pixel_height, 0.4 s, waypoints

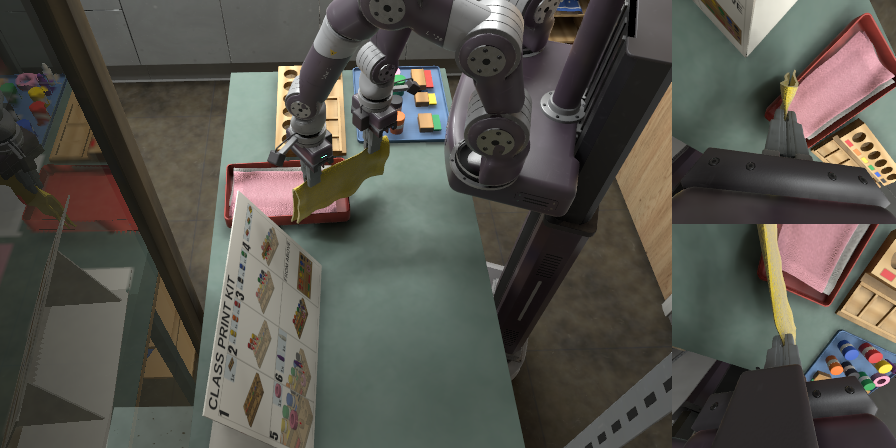R 78 949 898, 0 100 -1, -60 1 80, 4. L -52 949 804, 1 100 -1, -60 1 80, 4. Base. Camera 1120, 0 81 58, 100 0 0

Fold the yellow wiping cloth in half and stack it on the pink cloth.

R371144171500500500496 L311177171500500500496 B500500500
